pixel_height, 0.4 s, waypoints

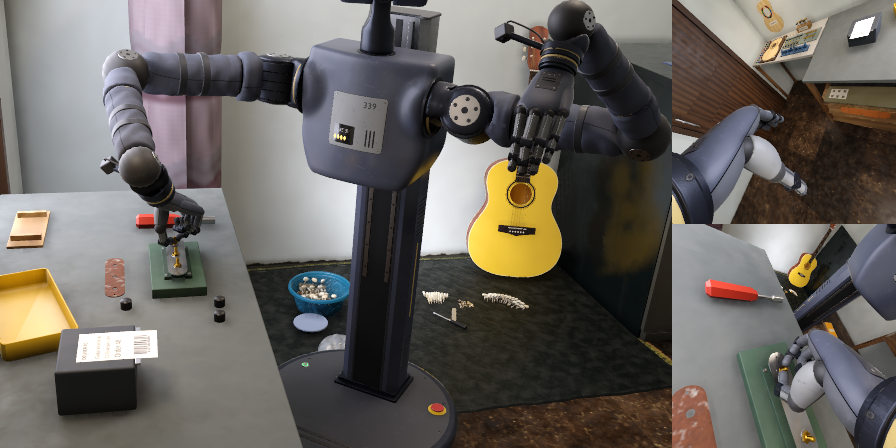R -277 701 1458, -1 100 0, 55 1 84, 2, tips 17 34 106, 19 57 108, 7 45 63, -10 43 56, -22 42 51. L 325 394 1217, 0 100 0, 45 0 89, 96, tips 15 12 123, 21 -106 124, 4 -106 125, -13 -107 122, -28 -104 102. Camera 740, 2 40 92, 100 -6 0

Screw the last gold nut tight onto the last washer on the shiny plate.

R175245036500601500498t501507497i501494498m500499500r500500500l501499501 L525154346500500500500
